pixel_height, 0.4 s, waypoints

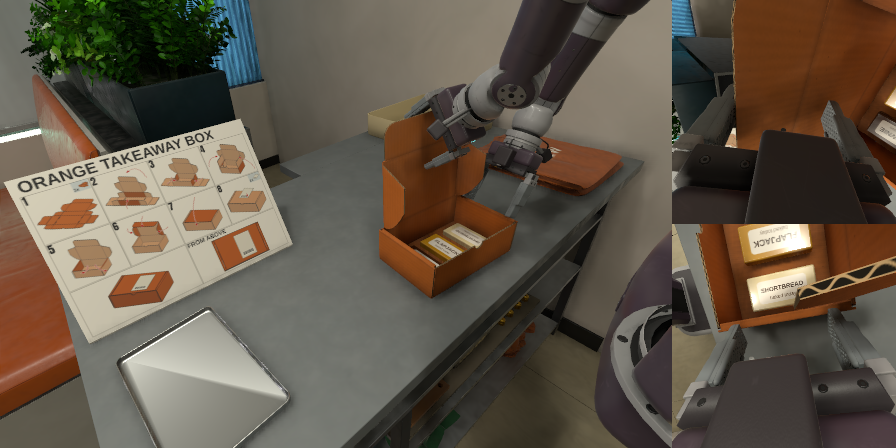R 308 417 673, -40 87 -27, -55 0 84, 93. L 154 265 677, -42 61 67, 32 79 -52, 94. Base. Camera 498, -4 56 83, 100 7 0

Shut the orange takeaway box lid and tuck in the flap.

R489205072500500500501 L426139235500497500444 B500500500
